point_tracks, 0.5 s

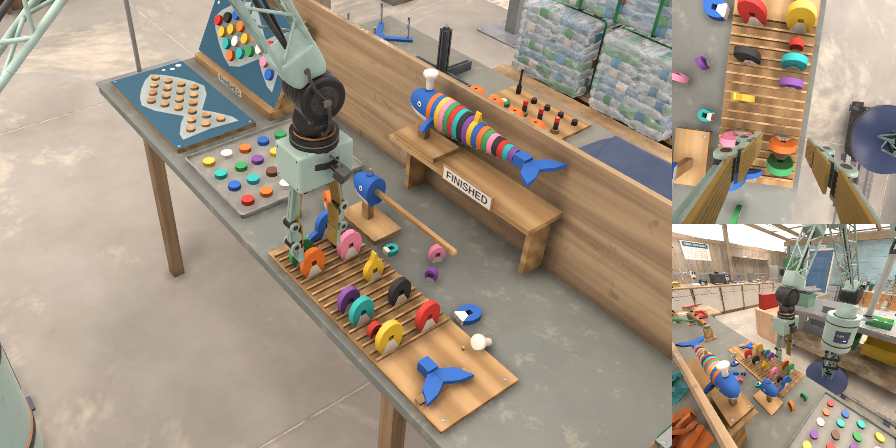R -40 34 1411, 0 77 63, -81 37 -46, 76. Base. Camera 1027, 0 -77 -63
0: (314.2, 191.9, 1.335)
1: (334.4, 230.9, 1.433)
2: (295.1, 249.1, 1.389)
base: (0.000, 0.000, 0.000)

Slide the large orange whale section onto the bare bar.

0: (315.5, 214.1, 1.369)
1: (335.1, 250.6, 1.467)
2: (296.8, 269.0, 1.424)
